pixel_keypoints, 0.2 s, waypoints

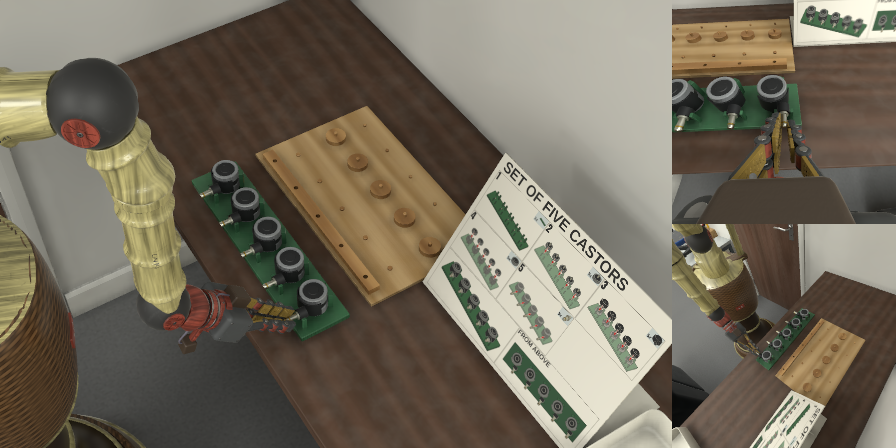R -93 169 1746, 61 17 77, 52 66 -55, 9. Base. Camera 1491, -1 -64 -77

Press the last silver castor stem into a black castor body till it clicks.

R398632500443637498449649501 B500500500
